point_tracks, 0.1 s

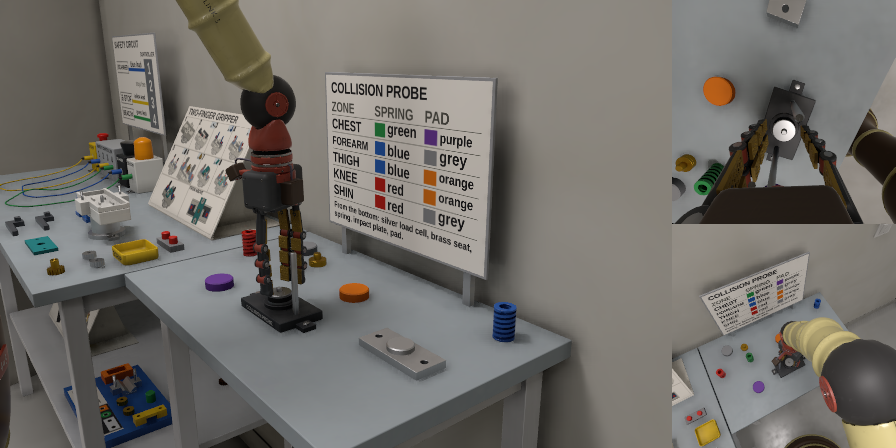R -91 85 981, 3 96 29, -55 26 -79, 53. Camera 422, -3 -96 -28
0: (273.9, 203.9, 0.946)
1: (292.4, 268.3, 1.010)
2: (263.9, 283.2, 0.952)

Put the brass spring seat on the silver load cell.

0: (274.5, 174.5, 0.943)
1: (292.4, 240.9, 1.008)
2: (265.1, 254.4, 0.948)
